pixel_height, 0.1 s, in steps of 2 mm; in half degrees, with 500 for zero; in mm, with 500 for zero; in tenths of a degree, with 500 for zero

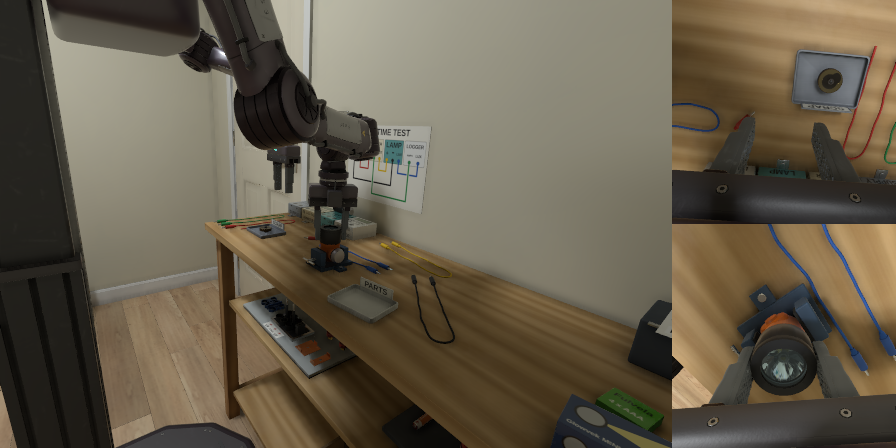R -3 240 768, -1 100 0, 99 1 15, 51. L -146 164 963, 0 100 0, -63 0 78, 52. Base. Camera 1117, 1 27 96, 100 -4 0

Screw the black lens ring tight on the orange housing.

R330234438500515500486 L282186477500500500500 B500500500
